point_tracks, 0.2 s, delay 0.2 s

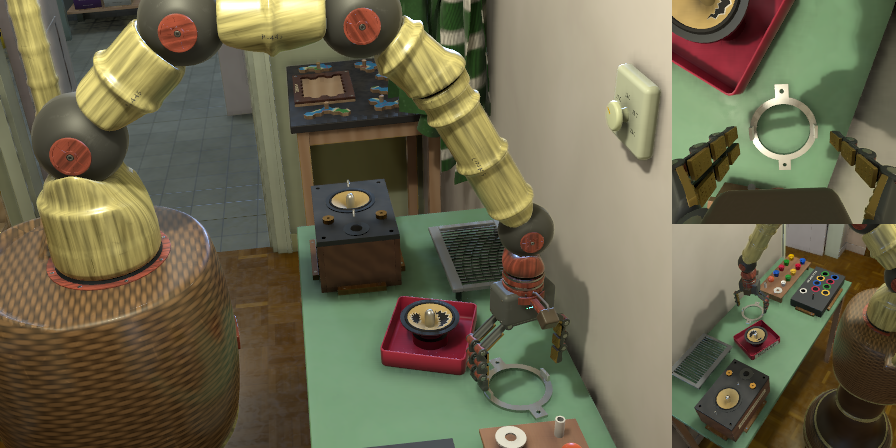R 305 247 1364, 7 86 50, 94 -23 25, 132. Base. Camera 956, -7 -86 -50
0: (520.3, 312.7, 1.304)
1: (476.6, 383.1, 1.345)
2: (556.8, 358.5, 1.384)
base: (0.000, 0.000, 0.000)

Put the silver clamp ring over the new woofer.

0: (519.6, 323.0, 1.315)
1: (476.2, 392.5, 1.355)
2: (555.8, 367.8, 1.394)
